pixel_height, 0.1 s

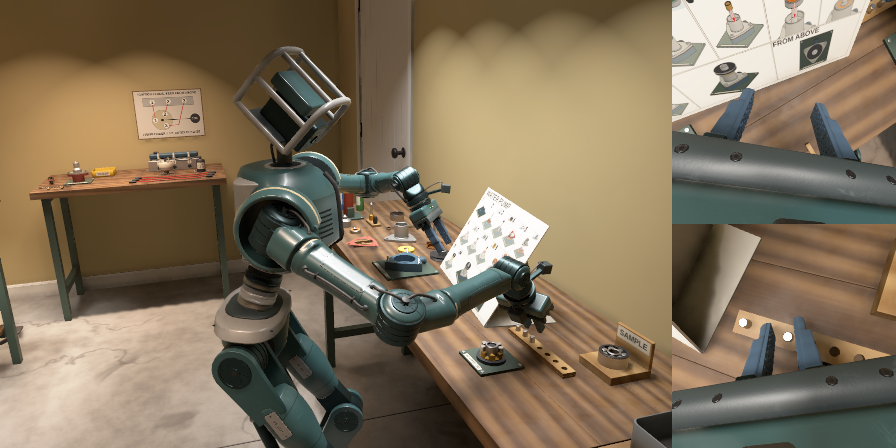R 448 618 1156, 43 81 41, 68 0 -73, 22. L 287 511 1447, 48 84 -25, -47 1 -88, 63. Base. Camera 676, -1 29 96, 100 3 0

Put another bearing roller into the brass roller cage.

R533326053500500500497 L443243164 B500500500
